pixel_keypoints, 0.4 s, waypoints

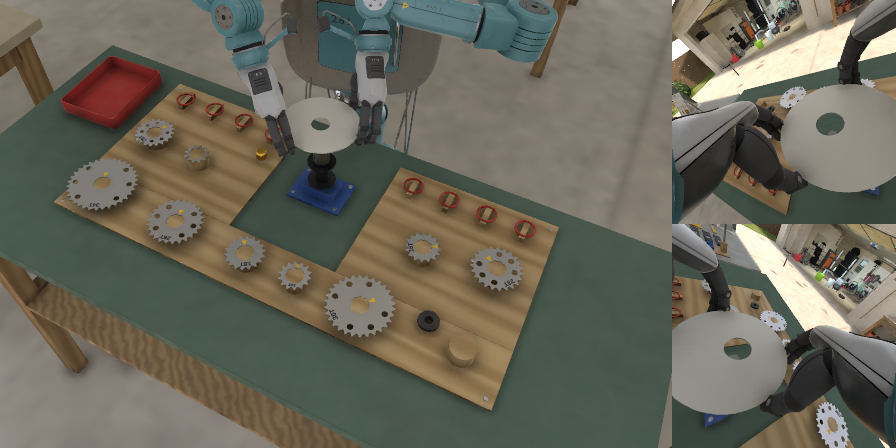R -97 -168 1120, 18 56 81, 19 78 -59, 67, tips 14 6 124, 23 88 125, 6 86 125. L 41 -189 1142, -19 63 75, -25 -77 58, 66, tips 14 -5 124, 24 -88 125, 6 -85 125. Base. Camera 960, 2 -62 -79

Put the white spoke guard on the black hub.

R433320533446365528452411532t501501500i501499500m500500500 L535301531516352527526394531t502499500i500501500m500500500 B500500500
